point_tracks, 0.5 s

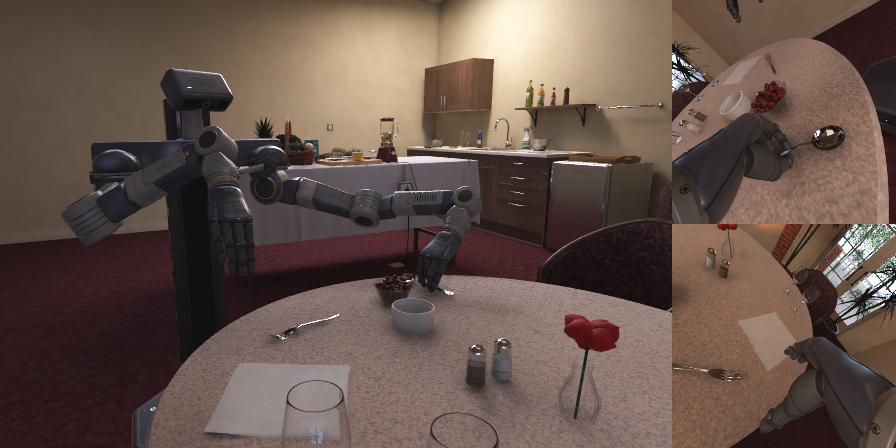R -182 66 879, 1 98 20, 39 18 -90, 96, tips 15 -12 123, 21 106 124, 4 106 125, -13 107 122, -28 104 102. L 243 153 1198, -8 97 24, 70 -12 71, 0, tips 19 -43 122, 22 -60 123, 6 -36 99, -13 -79 122, -27 -93 108. Camera 409, -1 -98 -20
0: (236.6, 195.1, 0.855)
1: (234.0, 250.3, 0.932)
2: (246.6, 265.4, 0.827)
3: (0.015, -0.012, 0.123)
4: (0.021, 0.106, 0.124)
5: (0.004, 0.106, 0.125)
6: (-0.013, 0.107, 0.122)
7: (-0.028, 0.104, 0.102)
10: (434.1, 237.4, 1.169)
11: (430.4, 280.9, 1.205)
12: (426.2, 282.5, 1.191)
13: (0.019, -0.043, 0.122)
14: (0.022, -0.060, 0.123)
15: (0.006, -0.036, 0.099)
16: (-0.013, -0.079, 0.122)
17: (-0.027, -0.093, 0.108)

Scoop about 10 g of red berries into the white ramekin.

0: (236.5, 195.1, 0.855)
1: (234.0, 250.3, 0.932)
2: (246.6, 265.4, 0.827)
13: (0.019, -0.062, 0.114)
14: (0.020, -0.045, 0.117)
15: (0.005, -0.031, 0.096)
